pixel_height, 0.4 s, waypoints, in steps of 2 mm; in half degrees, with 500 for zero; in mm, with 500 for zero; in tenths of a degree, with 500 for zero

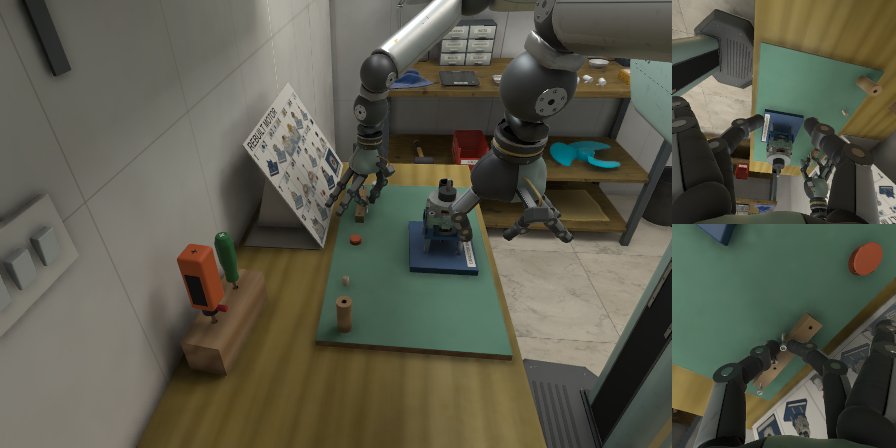R 58 562 896, -3 100 -2, -84 -3 -54, 7, tips 0 -14 145, 23 99 133, 0 11 146, -23 100 132. L 214 380 503, 0 98 18, -100 0 0, 46, tips 0 33 145, 23 -102 130, 0 -31 146, -23 -102 130. Base. Camera 1459, -2 58 82, 100 4 0

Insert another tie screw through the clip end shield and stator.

R366196452500500501497t500500500i500500501m500498499r500500500 L489231540500500500501t500501500i500498499m500500500r500498499 B499501500
